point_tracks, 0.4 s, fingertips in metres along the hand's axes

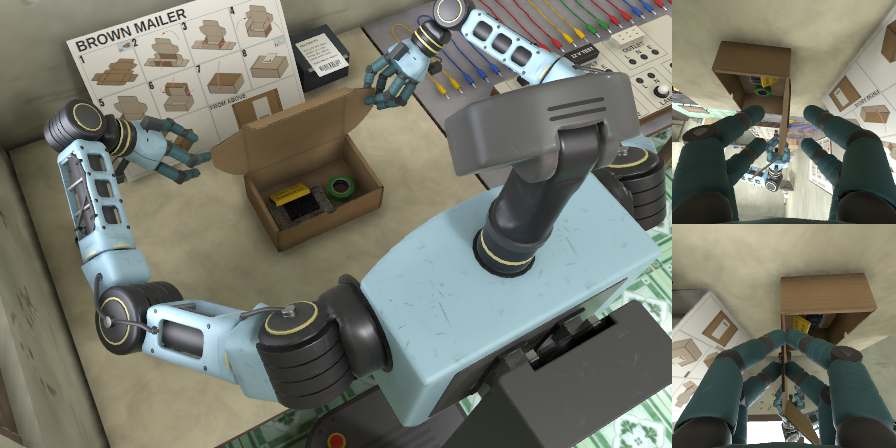R 76 -248 1242, -63 63 45, 44 77 -46, 0, tips 18 -5 131, 19 8 130, -19 6 131, -19 -9 131. L -253 -122 1103, 60 9 79, -53 -70 48, 35, tips 19 26 131, 19 -26 131, -19 -26 131, -19 26 131. Base. Camera 1098, 3 -51 -86
0: (415.4, 52.0, 1.188)
1: (371.2, 94.3, 1.246)
2: (375.9, 101.1, 1.237)
3 thumb: (0.018, -0.005, 0.131)
4 index: (0.019, 0.008, 0.130)
5 middle: (-0.019, 0.006, 0.131)
6 ring: (-0.019, -0.009, 0.131)
10: (132.5, 140.2, 1.007)
11: (184.6, 143.6, 1.116)
12: (197.7, 164.0, 1.089)
13 thumb: (0.019, 0.026, 0.131)
14 index: (0.019, -0.026, 0.131)
15 middle: (-0.019, -0.026, 0.131)
16 ring: (-0.019, 0.026, 0.131)
base: (0.000, 0.000, 0.000)

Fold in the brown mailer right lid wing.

0: (415.3, 52.3, 1.188)
1: (371.1, 94.5, 1.247)
2: (375.9, 101.4, 1.238)
3 thumb: (0.018, -0.003, 0.130)
4 index: (0.019, 0.005, 0.129)
5 middle: (-0.019, 0.001, 0.129)
6 ring: (-0.019, -0.004, 0.129)
10: (134.3, 139.8, 1.009)
11: (185.0, 143.1, 1.119)
12: (197.0, 165.4, 1.095)
